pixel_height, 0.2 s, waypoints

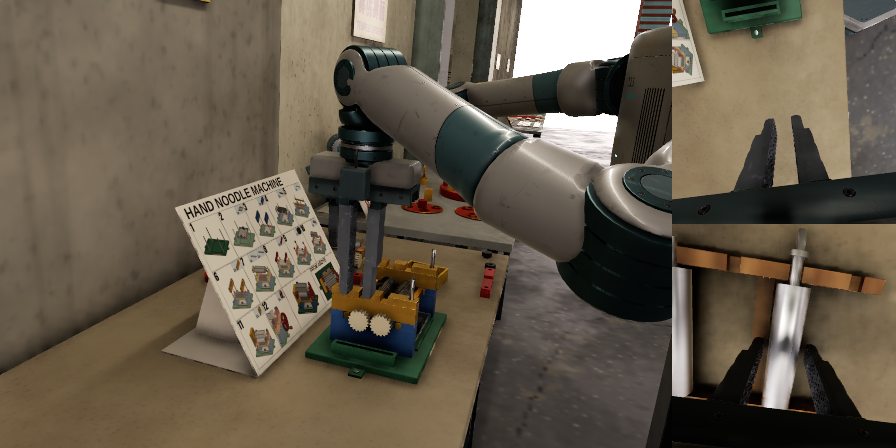R 25 454 1464, 0 100 0, 36 0 93, 51. L 41 264 656, 0 100 0, 93 0 -37, 19. Base. Camera 483, 1 27 96, 100 -5 0

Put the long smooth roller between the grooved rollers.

R336238028500500500450 L357284219500500500500 B500500500
